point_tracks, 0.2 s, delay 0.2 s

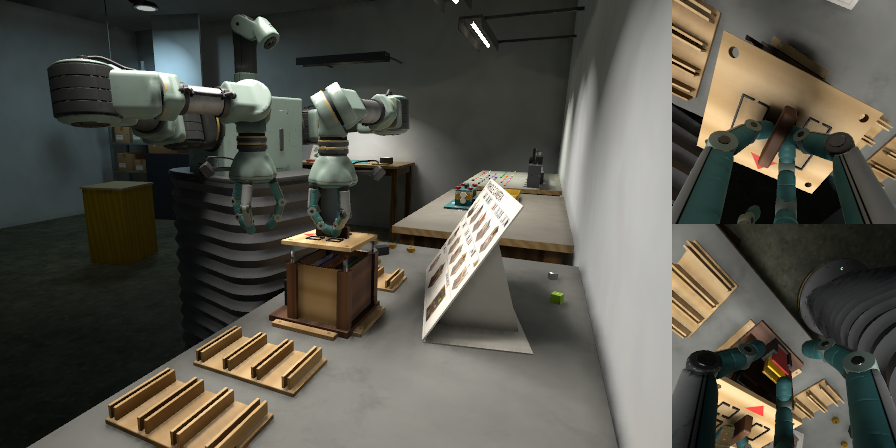R -167 0 880, 0 98 22, 11 -22 97, 44, tips 0 -30 147, 26 15 147, -26 15 146. L -7 11 861, -1 97 23, 56 19 -81, 7, tips 0 9 145, 16 -10 148, -7 0 143. Base. Camera 387, 1 -98 -22
0: (251.9, 164.4, 0.854)
1: (249.6, 226.3, 0.849)
2: (258.7, 219.5, 0.911)
3: (0.000, -0.030, 0.147)
4: (0.026, 0.015, 0.147)
5: (-0.026, 0.015, 0.146)
10: (332.2, 169.0, 0.833)
11: (335.5, 230.0, 0.850)
12: (328.0, 227.2, 0.872)
13: (0.000, 0.009, 0.145)
14: (0.016, -0.010, 0.148)
15: (-0.007, 0.000, 0.143)
base: (0.000, 0.000, 0.000)

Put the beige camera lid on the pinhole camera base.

0: (252.0, 164.3, 0.854)
1: (249.6, 226.3, 0.849)
2: (258.7, 219.5, 0.911)
4: (0.026, 0.015, 0.146)
10: (332.6, 168.5, 0.835)
11: (334.9, 229.0, 0.854)
12: (329.4, 227.0, 0.871)
13: (0.000, -0.003, 0.139)
14: (-0.004, 0.007, 0.134)
15: (0.006, 0.004, 0.135)
